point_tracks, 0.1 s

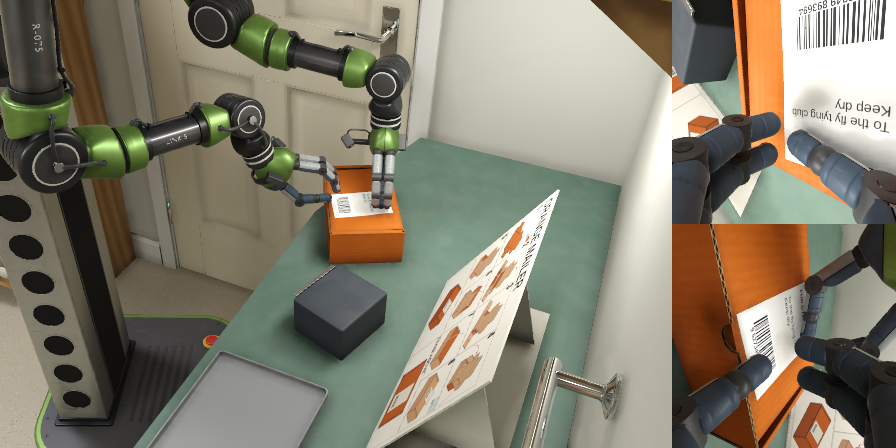R -14 -66 1363, 87 35 35, 49 -70 -52, 15, tips 0 -17 146, 12 16 146, -12 16 146. L 88 -45 1362, -6 99 -9, 4 10 99, 5, tips 0 11 145, 12 -11 147, -12 -11 147. Base. Camera 908, 2 -78 -62
0: (272.1, 166.0, 1.321)
1: (323.3, 195.8, 1.372)
2: (332.2, 182.6, 1.354)
3: (0.000, -0.017, 0.146)
4: (0.012, 0.016, 0.146)
5: (-0.012, 0.016, 0.146)
10: (383.6, 138.9, 1.374)
11: (380.3, 200.5, 1.375)
12: (380.5, 198.8, 1.350)
13: (0.000, 0.011, 0.145)
14: (0.012, -0.011, 0.147)
15: (-0.012, -0.011, 0.147)
base: (0.000, 0.000, 0.000)

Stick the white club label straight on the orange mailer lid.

0: (272.5, 166.6, 1.321)
1: (323.7, 196.4, 1.373)
2: (332.5, 183.3, 1.354)
4: (0.012, 0.015, 0.146)
5: (-0.012, 0.015, 0.146)
10: (382.3, 144.3, 1.382)
11: (378.0, 206.5, 1.400)
12: (378.9, 202.8, 1.341)
13: (0.000, 0.045, 0.151)
